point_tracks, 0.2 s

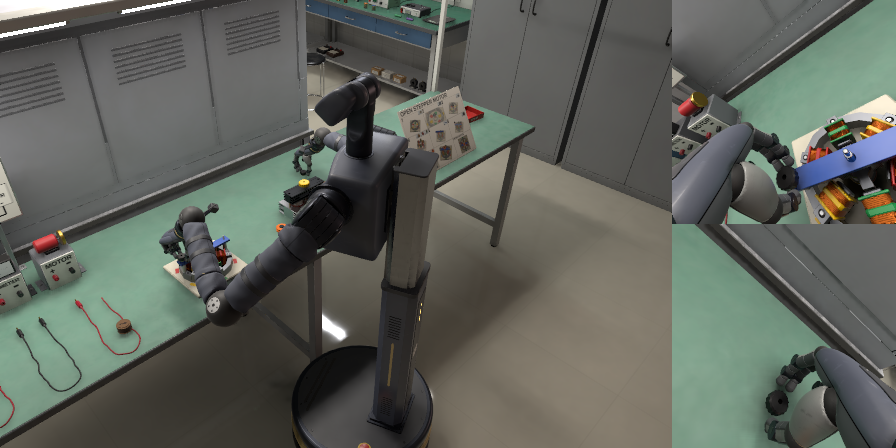R -140 -229 2343, 0 80 60, -74 -40 54, 40, tips 15 19 124, 23 75 125, 6 74 125, -10 41 66, -21 39 59. L -491 101 1737, 0 81 59, 83 33 -46, 28, tips 15 -24 124, 24 -67 125, 6 -67 126, -10 -44 56, -22 -42 51. Base. Camera 1997, 1 -81 -59
0: (301.5, 144.9, 2.272)
1: (307.4, 172.2, 2.327)
2: (297.5, 167.3, 2.359)
3: (0.015, 0.019, 0.124)
4: (0.023, 0.075, 0.125)
5: (0.006, 0.074, 0.125)
6: (-0.010, 0.041, 0.066)
7: (-0.021, 0.039, 0.059)
10: (174.5, 224.2, 1.667)
11: (186.3, 257.3, 1.726)
12: (175.9, 252.0, 1.748)
13: (0.015, -0.024, 0.124)
14: (0.024, -0.067, 0.125)
15: (0.006, -0.067, 0.126)
16: (-0.010, -0.044, 0.056)
17: (-0.022, -0.042, 0.051)
base: (0.000, 0.000, 0.000)

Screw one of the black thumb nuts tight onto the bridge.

3: (0.015, 0.019, 0.125)
4: (0.023, 0.074, 0.125)
6: (-0.010, 0.041, 0.065)
10: (173.2, 225.0, 1.658)
11: (184.5, 257.2, 1.725)
12: (169.6, 252.4, 1.737)
13: (0.015, -0.023, 0.124)
14: (0.024, -0.071, 0.125)
15: (0.006, -0.073, 0.125)
16: (-0.010, -0.042, 0.060)
17: (-0.022, -0.041, 0.054)
base: (0.000, 0.000, 0.001)
